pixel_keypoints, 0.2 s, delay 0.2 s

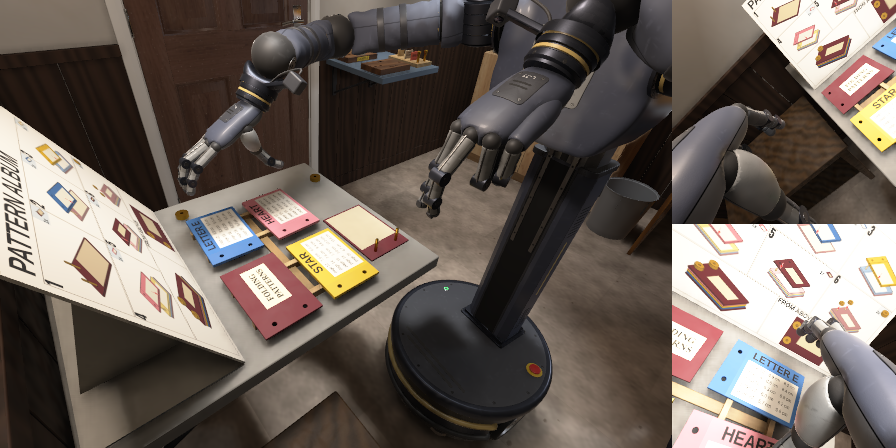R -174 -73 630, 3 84 53, -82 33 -48, 96, tips 15 -36 106, 21 129 107, 4 131 108, -13 131 105, -31 124 85. L 153 -41 415, -4 79 62, 86 -29 42, 96, tips 15 12 123, 23 -106 124, 6 -106 125, -10 -40 66, -21 -39 60. Base. Camera 451, 4 -79 -61

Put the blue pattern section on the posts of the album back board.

R389338487431426493369453489t500500499i500500500m500500499r500500500l500501499 L661290501t500500500i500500500m500500500r500500500l500500500 B500500500
